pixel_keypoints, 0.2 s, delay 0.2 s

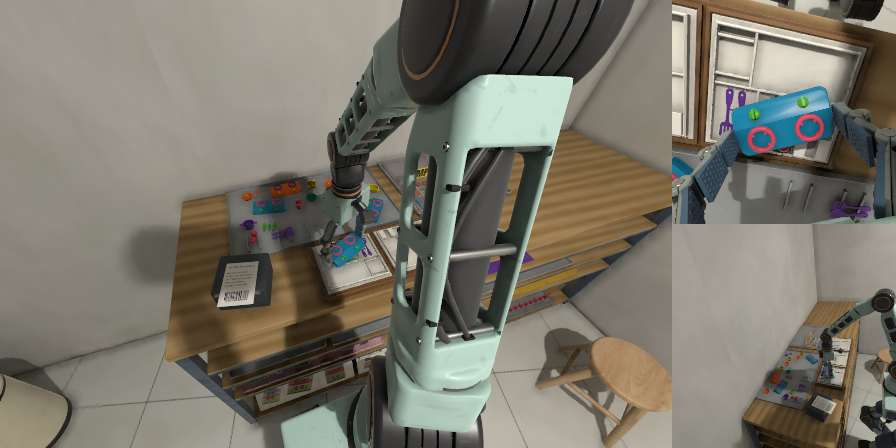R 22 54 701, 0 70 71, -70 51 -50, 106. Base. Camera 602, 0 -71 -70

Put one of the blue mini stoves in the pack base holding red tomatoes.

R513503447531543430488562477 B500500500
